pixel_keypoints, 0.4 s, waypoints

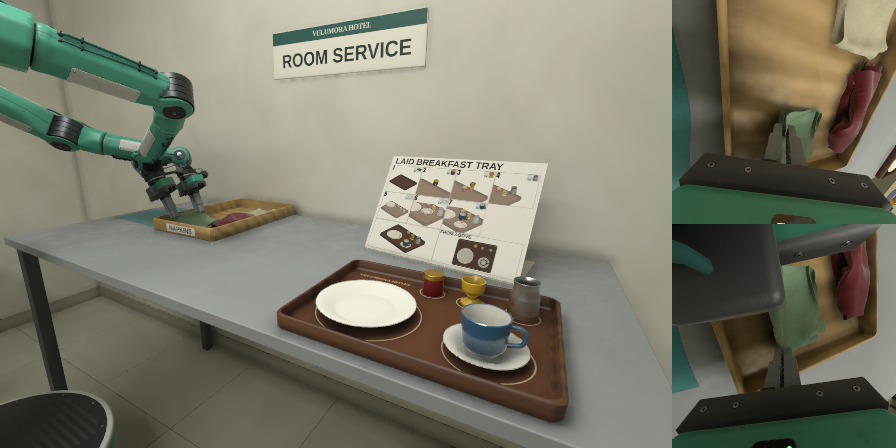R -568 -33 1228, 41 91 10, 78 -29 -56, 2. L -513 -54 1317, 34 94 -1, 78 -29 -55, 7. Base. Camera 335, 0 -97 -25

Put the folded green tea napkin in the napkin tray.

R320444512335490509336489514 L350438511362481513359483508 B500500500
